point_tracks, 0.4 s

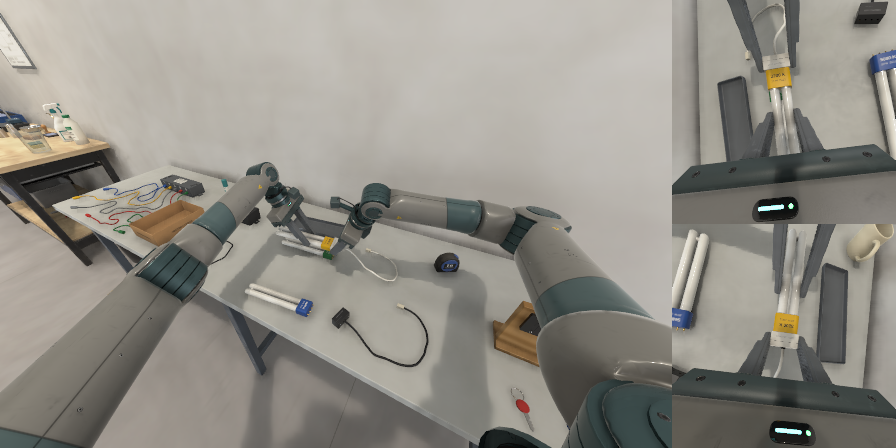R 4 70 750, -36 48 80, 36 -72 60, 47. L -95 46 781, 43 70 57, -36 71 -60, 37. Camera 597, 0 -80 -59
0: (351.0, 227.2, 0.654)
1: (332.5, 252.0, 0.730)
2: (339.7, 236.4, 0.770)
10: (288.8, 211.2, 0.713)
11: (304.2, 242.6, 0.764)
12: (311.3, 230.3, 0.798)

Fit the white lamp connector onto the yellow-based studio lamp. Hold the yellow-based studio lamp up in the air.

0: (354.6, 228.0, 0.651)
1: (336.3, 251.1, 0.731)
2: (341.9, 238.7, 0.762)
10: (290.3, 211.7, 0.712)
11: (306.4, 241.8, 0.766)
12: (312.2, 231.8, 0.794)
